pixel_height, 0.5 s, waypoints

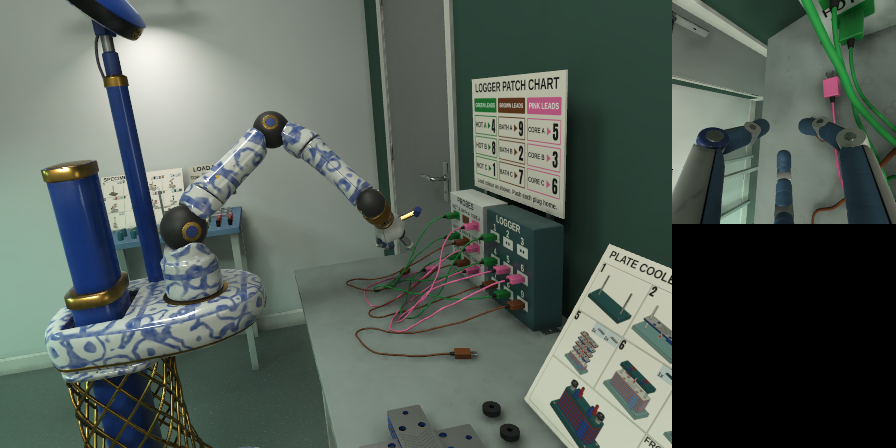R 147 443 1372, 34 65 68, -30 76 -58, 40, tips 0 -28 147, 24 14 147, -25 14 147. Base. Camera 547, -3 26 97, 99 10 0

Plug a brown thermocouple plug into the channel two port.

R402261035500499500499t500500500i500500500m500500500
